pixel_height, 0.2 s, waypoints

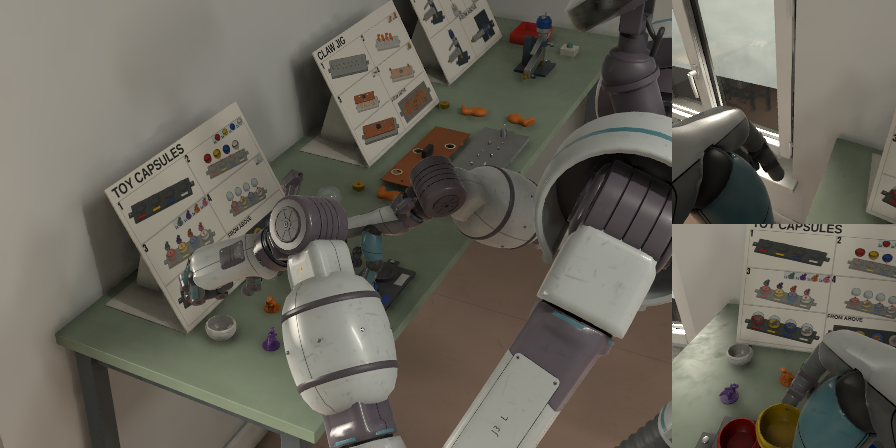R 6 1018 1438, -27 89 -37, -82 0 58, 30, tips 22 22 153, 22 91 154, 9 55 79. L -183 885 1236, -11 87 49, 97 0 23, 40, tips 22 -17 153, 22 -99 155, 8 -54 92. Camera 1113, 0 53 85, 100 1 0

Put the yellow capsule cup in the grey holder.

R344289064499488501485t501511498i502489498m500500500 L220291227500500500499t500500500i500500500m500500499
